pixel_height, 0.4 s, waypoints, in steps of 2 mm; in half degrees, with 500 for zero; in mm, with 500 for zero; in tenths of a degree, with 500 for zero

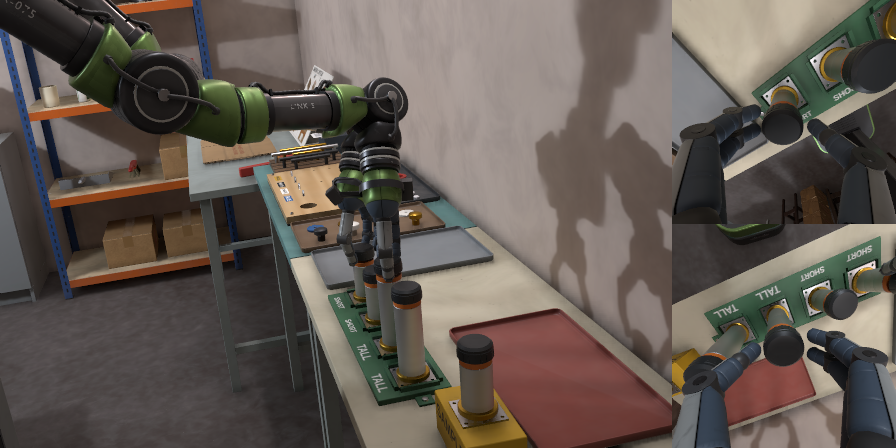R 36 438 1062, 1 100 10, 8 -10 99, 50, tips 0 -34 146, 12 33 146, -12 33 146. L -5 491 1254, 1 100 3, -50 3 -87, 51, tips 0 35 145, 12 -33 146, -12 -33 146. Base. Camera 1439, -3 33 94, 99 10 0

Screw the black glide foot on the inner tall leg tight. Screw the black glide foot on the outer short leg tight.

R387260501501505499489t500507500i500494500m500494500 L361247475499505499489t500494500i500506500m500505500 B500500500
